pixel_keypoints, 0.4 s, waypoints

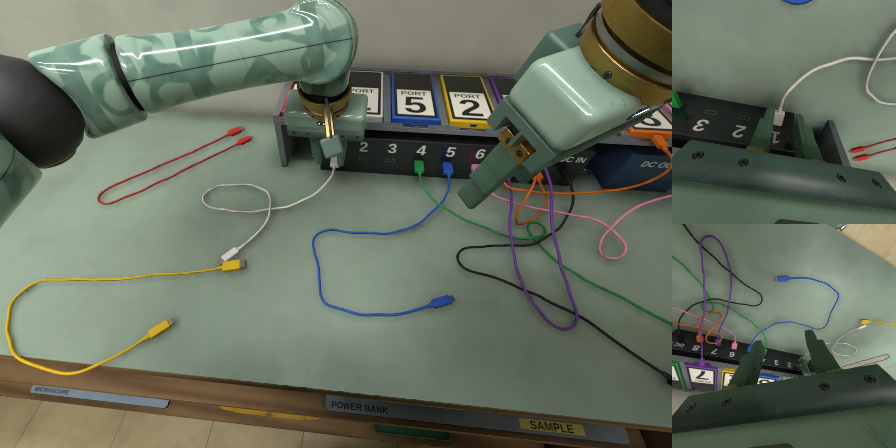R 148 -40 282, -13 41 90, -88 38 -30, 55. L -10 -115 532, 3 41 91, -99 -10 8, 26. Base. Head 6 52. Camera 1228, 0 -62 -78

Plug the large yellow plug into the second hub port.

R791259499 L426317325442404371466420345 B500500500 E501500
